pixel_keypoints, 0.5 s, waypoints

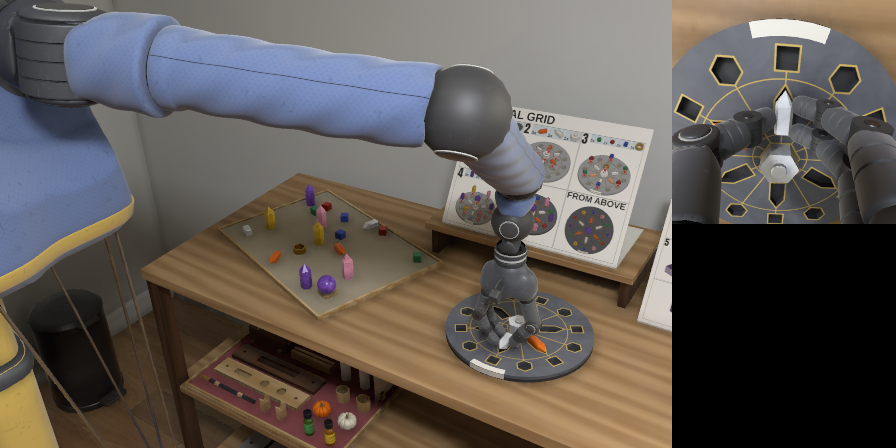R 342 224 1490, 7 87 48, -81 -24 54, 13, tips 0 -19 176, 15 17 178, -15 17 177. Base. Camera 981, -7 -87 -48

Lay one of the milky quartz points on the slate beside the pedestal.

R669590500676669499659660501t500498500i500502500m500502500 B500501500
